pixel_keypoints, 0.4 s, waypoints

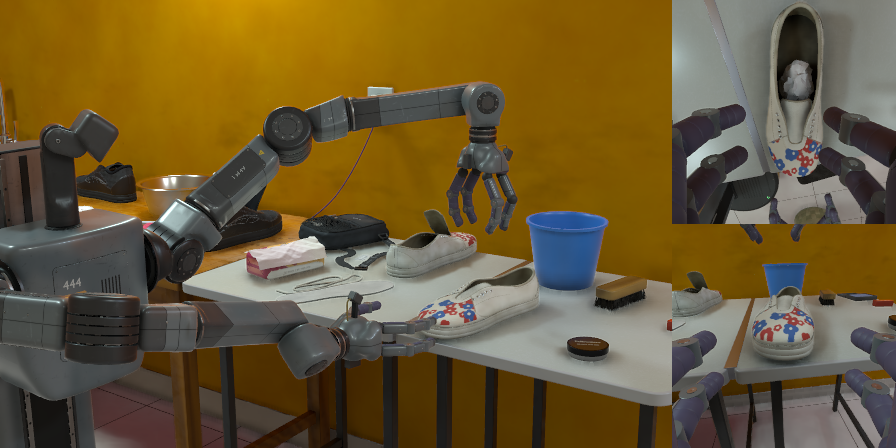R 131 203 1881, 70 -12 70, 71 15 -68, 124, tips 22 -72 176, 22 72 176, -22 71 176, -22 -72 176. L 320 -6 2055, 2 97 23, 62 17 -77, 71, tips 22 45 175, 22 -45 176, -22 -45 176, -22 45 176. Camera 1545, -2 -97 -23

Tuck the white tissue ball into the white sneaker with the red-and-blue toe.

done
